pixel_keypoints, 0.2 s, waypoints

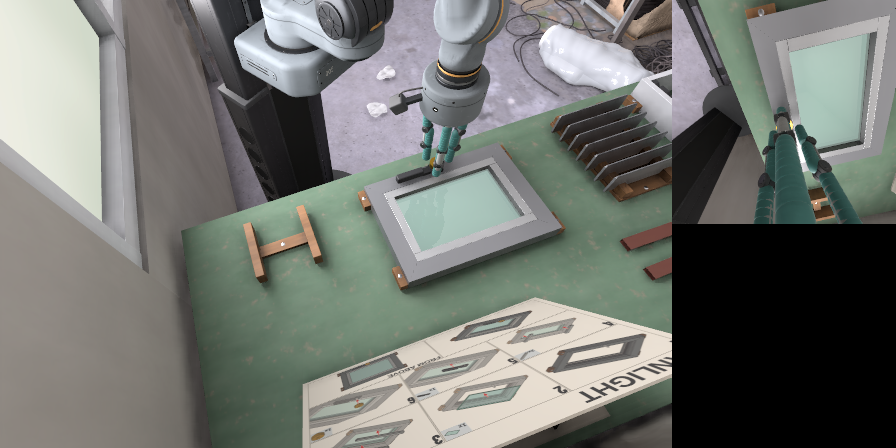R 201 -127 748, 9 50 86, 75 53 -39, 35. Base. Camera 661, -9 -50 -86

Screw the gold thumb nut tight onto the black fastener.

R610335500591397495608409506 B500500500
